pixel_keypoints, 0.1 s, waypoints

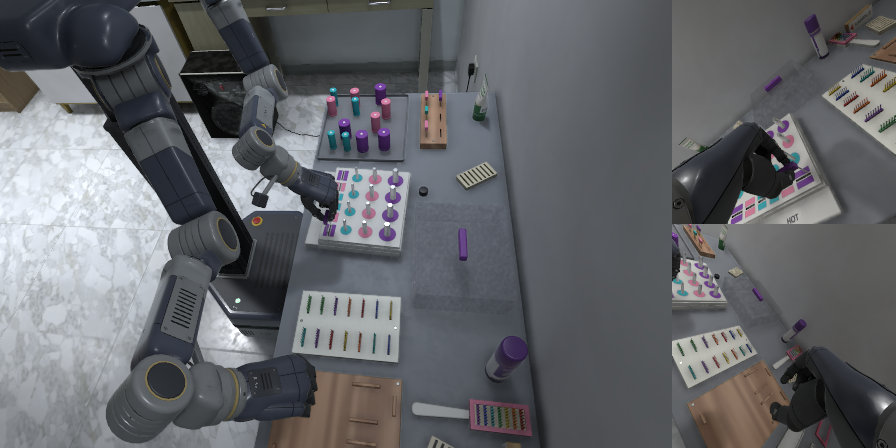R -66 248 614, 12 56 82, 94 -32 8, 17, tips 15 24 124, 15 69 126, 6 44 74, -10 40 66, -21 39 60. L -23 -18 956, 16 57 81, -97 -4 22, 0, tips 15 -36 124, 16 -56 126, 7 -45 63, -10 -43 55, -22 -42 50. Base. Camera 881, -12 -56 -82

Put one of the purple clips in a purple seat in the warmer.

R436713500445750501465739500t500500500i500500500m500500500r500500500l500500500 L479440503485488503493489503t502490497i502510496m500500500r500500500l500500500 B500499500
